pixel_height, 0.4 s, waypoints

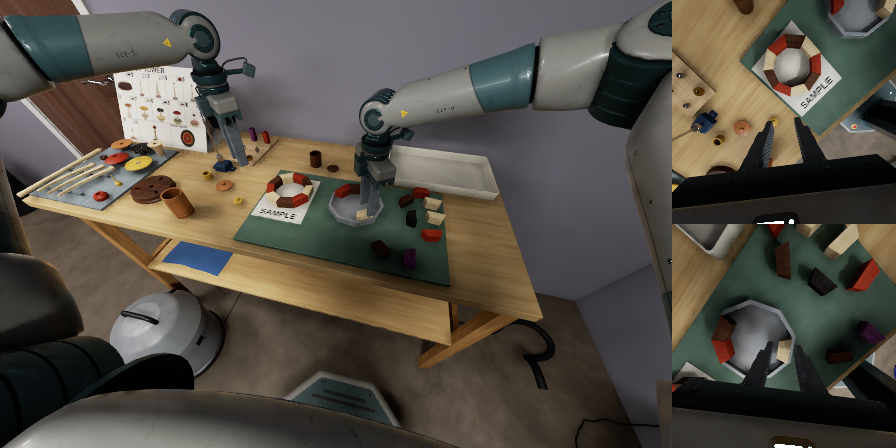R 91 448 459, 0 100 0, 32 0 -95, 39. L -265 344 544, 0 100 -1, 61 -1 -79, 39. Camera 518, 0 75 66, 100 0 0

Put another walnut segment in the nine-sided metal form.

R405191069499476500500 L239156174500500500500
